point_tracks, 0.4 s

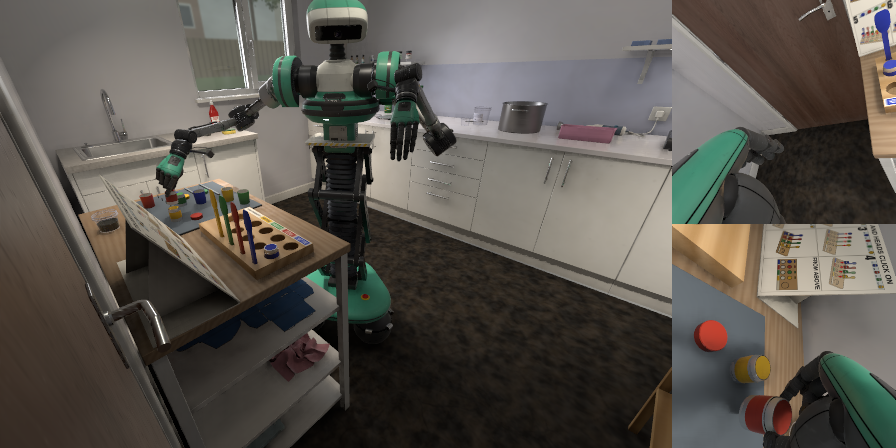R -628 -121 1135, -42 83 37, 15 46 -88, 20, tips 15 22 124, 15 69 125, 7 44 65, -10 42 57, -21 40 52. L 177 -215 880, 3 89 46, 23 -45 86, 96, tips 15 12 123, 21 -106 124, 4 -106 125, -13 -107 122, -28 -104 102. Base. Camera 1347, -3 -89 -46
0: (176.0, 162.2, 1.091)
1: (170.6, 189.0, 1.153)
2: (167.1, 192.8, 1.118)
3: (0.015, 0.022, 0.124)
4: (0.015, 0.069, 0.125)
5: (0.007, 0.044, 0.065)
6: (-0.010, 0.042, 0.057)
7: (-0.021, 0.040, 0.052)
10: (398.3, 106.0, 0.824)
11: (396.5, 145.1, 0.929)
12: (394.2, 154.8, 0.830)
13: (0.015, 0.012, 0.123)
14: (0.021, -0.106, 0.124)
15: (0.004, -0.106, 0.125)
16: (-0.013, -0.107, 0.122)
17: (-0.028, -0.104, 0.102)
base: (0.000, 0.000, 0.000)

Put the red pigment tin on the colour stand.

0: (189.2, 152.1, 1.043)
1: (180.7, 182.7, 1.085)
2: (180.6, 184.9, 1.065)
3: (0.017, 0.042, 0.119)
4: (0.017, 0.049, 0.119)
5: (0.007, 0.045, 0.064)
6: (-0.010, 0.042, 0.056)
10: (398.4, 106.0, 0.824)
11: (396.6, 145.1, 0.929)
12: (394.3, 154.8, 0.830)
